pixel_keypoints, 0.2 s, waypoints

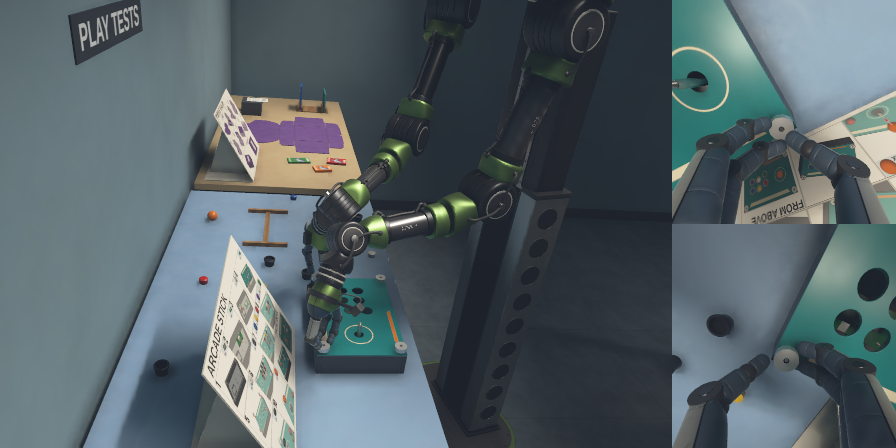R -51 131 1355, -8 88 46, 58 42 -70, 30, tips 0 -24 146, 12 23 147, -12 23 147. L -33 254 1112, -9 89 46, -49 36 -79, 6, tips 0 10 141, 12 -22 148, -12 -3 142. Base. Camera 820, 8 -88 -46

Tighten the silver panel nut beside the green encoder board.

R483513500474565502486580498t500500500i500500500m500500500 L489608500482678505489673497t500486494i500524490m500504498 B500500500
